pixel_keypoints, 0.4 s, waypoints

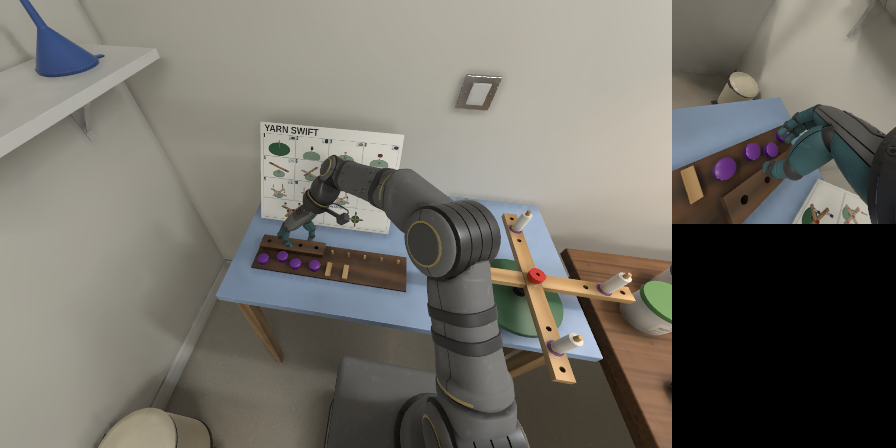R -94 44 704, 0 65 76, -96 21 -18, 40, tips 12 13 104, 18 65 105, 3 66 105. Base. Camera 682, 0 -65 -76

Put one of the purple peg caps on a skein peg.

R453507570468544563448554560t500500500i500500500 B500500500
